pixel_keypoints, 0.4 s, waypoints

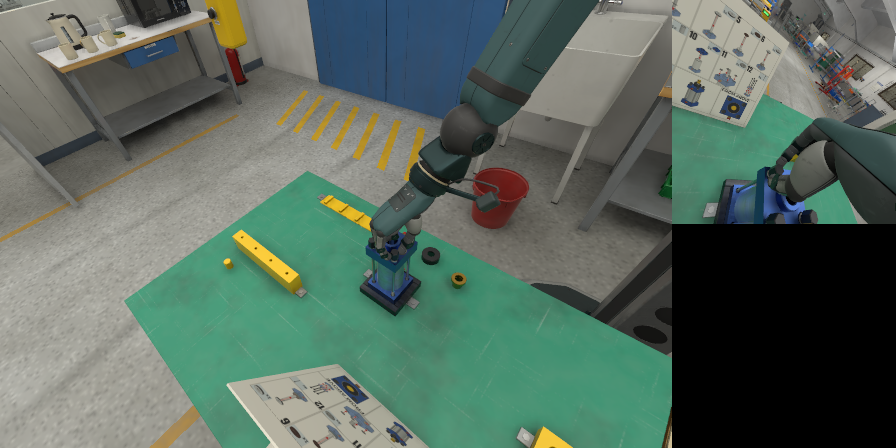R 106 50 576, 11 68 72, -95 27 -12, 5, tips 15 32 124, 16 60 126, 7 44 65. Base. Camera 645, -11 -68 -72

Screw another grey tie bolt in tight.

R559468499562537499551542500t488504500i512496500m500500504 B500500500
